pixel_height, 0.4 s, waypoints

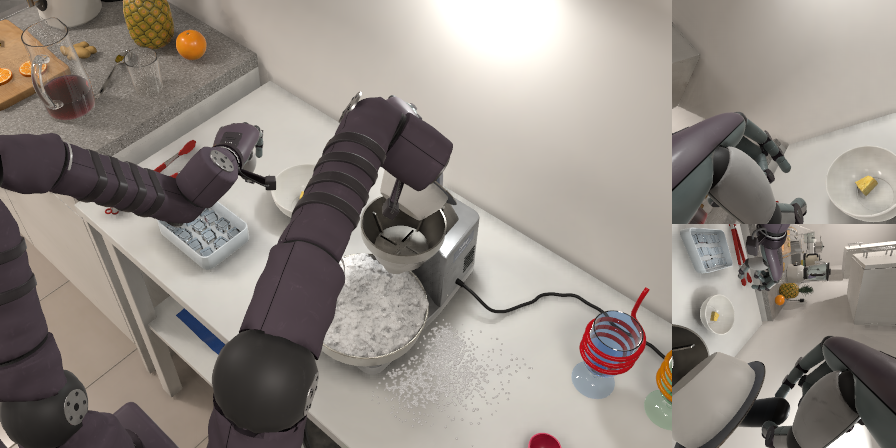R 118 775 844, 51 66 55, -73 0 69, 15, tips 15 19 139, 15 59 140, 7 38 66, -9 36 57, -23 36 52. L -167 969 1002, 7 91 41, -16 42 -89, 18, tips 15 -18 139, 15 -66 141, 7 -35 80, -9 -33 70, -23 -32 62. Camera 1175, -1 75 66, 100 1 0

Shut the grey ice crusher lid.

R382200329487500512486t501520495i502481492m500500500r500499500l500500500 L255164206500500500499t500500500i500499500m500500500r500500500l500500500
